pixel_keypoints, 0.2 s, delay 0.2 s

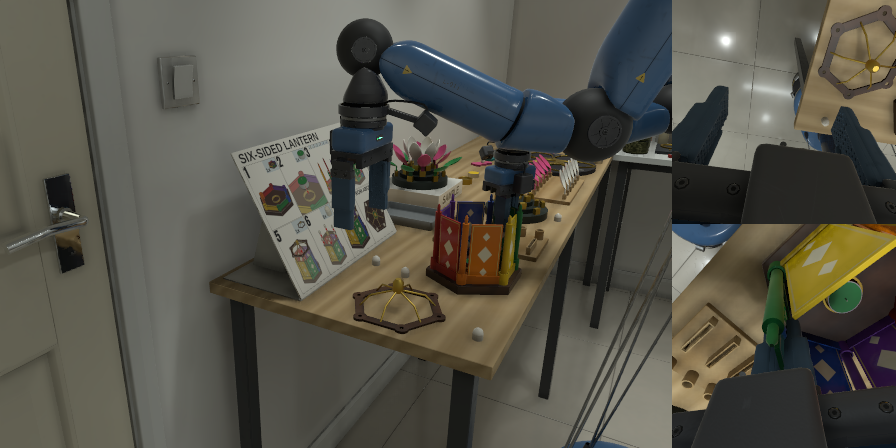R 345 1 1134, 0 94 34, -87 16 -46, 6. L 38 -21 803, 0 94 34, 51 -29 81, 94. Base. Camera 489, 0 -94 -34

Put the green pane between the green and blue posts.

R671422503669505501662507504 L526354500 B500500500
